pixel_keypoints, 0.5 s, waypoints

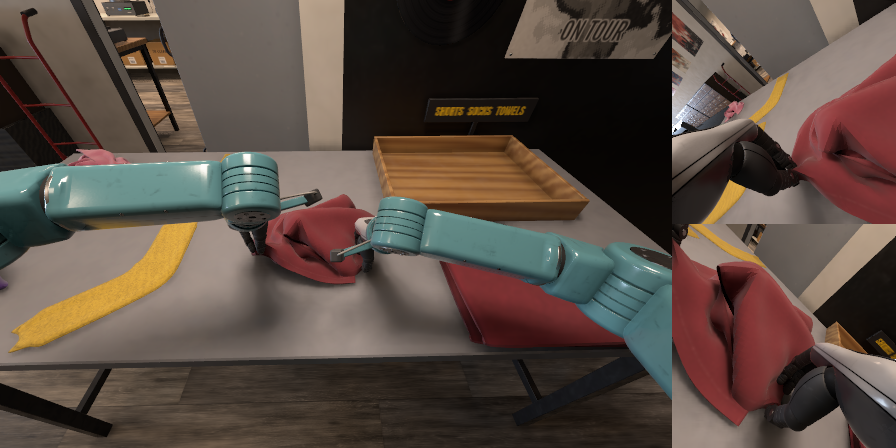R 60 74 565, -1 72 69, -9 -69 72, 29, tips 15 25 125, 21 72 125, 4 67 125. L -154 40 511, 0 73 68, 62 53 -58, 0, tips 16 -37 125, 22 -50 126, 5 -47 125. Base. Head 0 43. Camera 1277, 0 -73 -68

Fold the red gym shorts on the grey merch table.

R532490504528561513526543492t500509500i500494500m500490500 L406455500t504466483i496523488m500511493 B500500500
